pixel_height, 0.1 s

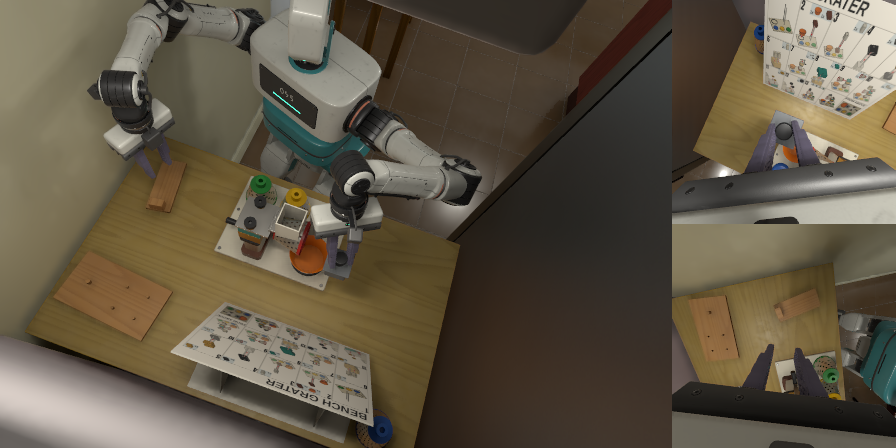R -297 903 527, 0 100 0, 63 0 78, 38. L 124 870 306, 6 96 -26, -97 0 -22, 29. Base. Camera 1171, 12 91 40, 99 -13 0

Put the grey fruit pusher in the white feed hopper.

L326239322500501500488 B500500500
